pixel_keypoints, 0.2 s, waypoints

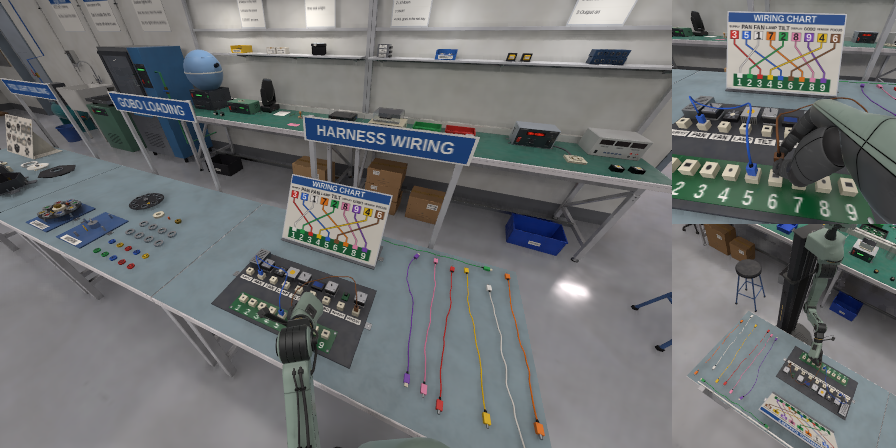R -137 286 776, -45 45 77, 56 -54 63, 0, tips 19 45 148, 22 70 151, 8 54 76, -13 52 67. Base. Head -49 39. Camera 1584, 0 -78 -63

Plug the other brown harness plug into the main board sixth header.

R469624501454637501458630501t503521492i503479492m500500500r500500500 E500500
